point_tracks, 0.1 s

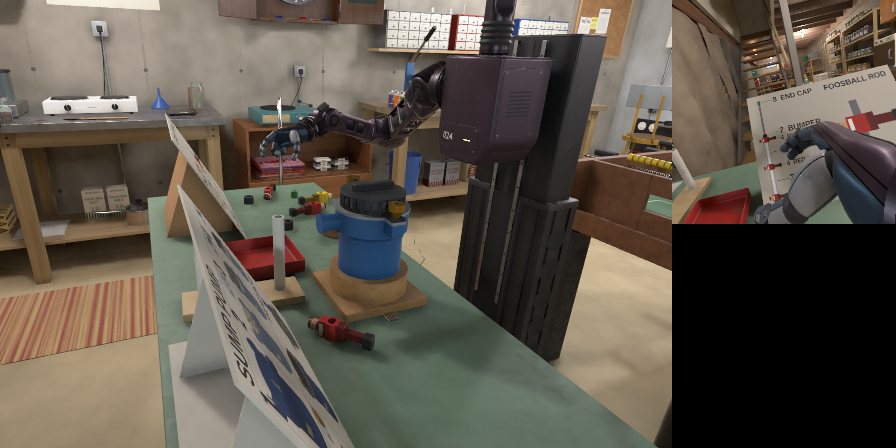R -145 -177 1104, -13 81 -58, -98 -17 -2, 63, tips 13 2 104, 20 78 105, 5 77 105, -9 34 56, -18 33 50. Base. Camera 1245, 3 -93 -37
0: (287.3, 121.9, 1.173)
1: (294.3, 156.4, 1.105)
2: (262.2, 150.7, 1.103)
3: (0.013, 0.002, 0.104)
4: (0.020, 0.078, 0.105)
5: (0.005, 0.077, 0.105)
6: (-0.009, 0.034, 0.056)
7: (-0.018, 0.033, 0.050)
base: (0.000, 0.000, 0.000)

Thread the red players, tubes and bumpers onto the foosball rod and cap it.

0: (288.5, 137.7, 1.199)
1: (299.1, 174.3, 1.141)
2: (267.3, 171.4, 1.139)
